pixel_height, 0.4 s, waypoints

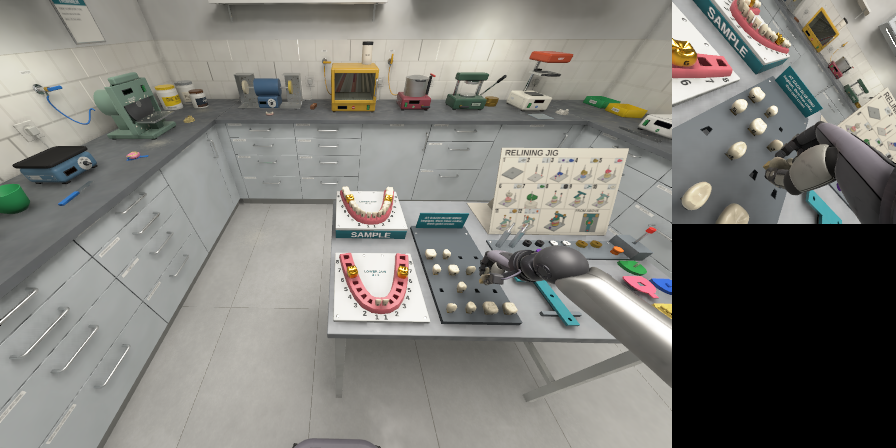R 389 498 343, 0 100 0, 7 0 100, 6, tips 13 26 104, 13 52 105, 6 37 57, -8 34 50. Base. Camera 567, 0 67 74, 100 0 0

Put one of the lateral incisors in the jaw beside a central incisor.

R448276086500520500494t501510497i501491497m500501497r500501498
